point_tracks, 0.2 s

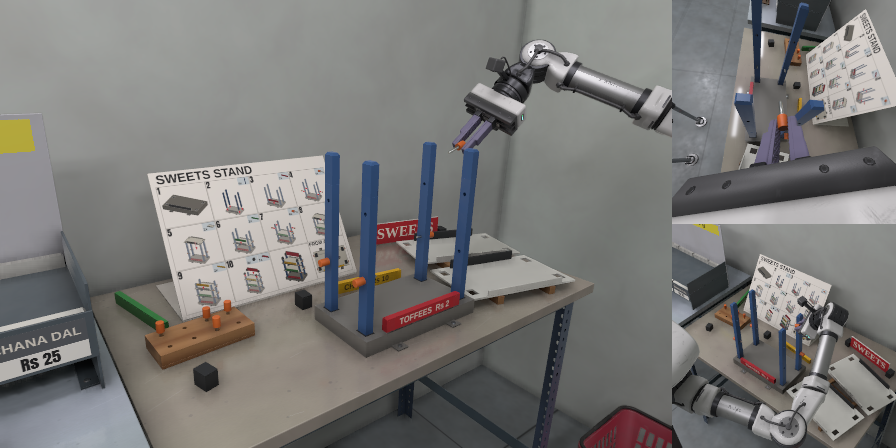R 250 -156 915, -66 75 -4, -65 -55 52, 13. Base. Camera 457, 1 -95 -31
0: (501.5, 99.1, 0.920)
1: (468.6, 147.8, 0.907)
2: (455.4, 140.2, 0.924)
base: (0.000, 0.000, 0.000)

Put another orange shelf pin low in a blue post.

0: (513.6, 123.3, 0.955)
1: (480.1, 166.5, 0.933)
2: (471.9, 162.4, 0.946)
